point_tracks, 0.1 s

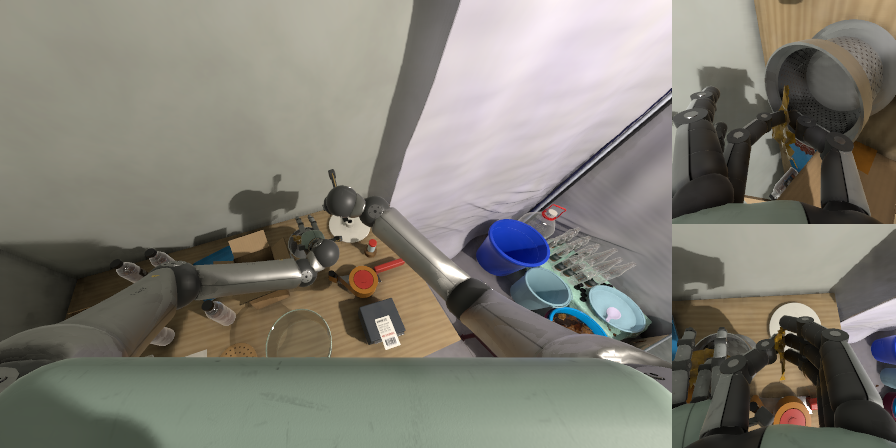R 4 -71 765, -5 -8 100, 94 -33 2, 0, tips 0 -7 144, 23 4 145, 0 7 146, -23 5 145. L -110 55 830, -35 -11 93, 9 98 15, 0, tips 0 11 144, 23 -78 145, 0 -3 144, -23 -78 145. Base. Head 0 54. Camera 849, 0 -58 -82
0: (338.5, 201.5, 0.645)
1: (333.5, 203.1, 0.764)
2: (339.1, 201.1, 0.765)
3: (0.000, -0.007, 0.144)
4: (0.023, 0.004, 0.145)
5: (0.000, 0.007, 0.146)
6: (-0.023, 0.005, 0.145)
10: (313.8, 244.1, 0.718)
11: (305.7, 240.5, 0.832)
12: (305.1, 235.2, 0.829)
13: (0.000, 0.011, 0.144)
14: (0.023, -0.078, 0.145)
15: (0.000, -0.003, 0.144)
16: (-0.023, -0.078, 0.145)
base: (0.000, 0.000, 0.000)
head: (0.000, 0.951)

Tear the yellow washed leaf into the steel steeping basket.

0: (338.4, 201.5, 0.645)
1: (333.4, 203.1, 0.764)
2: (339.0, 201.1, 0.765)
3: (0.000, 0.009, 0.136)
4: (0.023, -0.001, 0.142)
5: (0.000, -0.007, 0.139)
6: (-0.023, -0.002, 0.142)
10: (313.8, 244.8, 0.720)
11: (305.8, 241.1, 0.834)
12: (305.1, 235.8, 0.831)
13: (0.000, 0.012, 0.144)
14: (0.023, -0.077, 0.145)
15: (0.000, -0.003, 0.143)
